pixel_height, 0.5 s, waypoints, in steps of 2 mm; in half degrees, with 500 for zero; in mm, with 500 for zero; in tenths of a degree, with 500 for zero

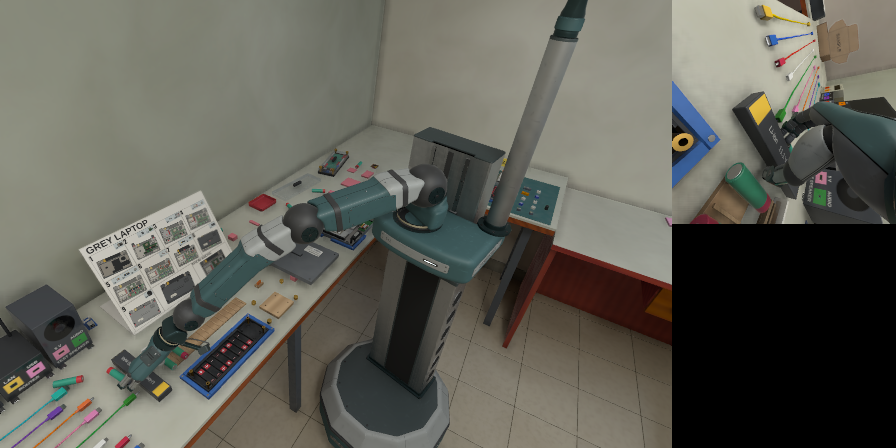R -456 918 567, -43 86 27, -54 0 -84, 51, tips 15 14 124, 24 80 126, 6 80 126. Base. Camera 1737, 3 58 81, 100 -5 0

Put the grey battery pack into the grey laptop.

R142374410499500499488t500506500i500492500m500493500 B500500500
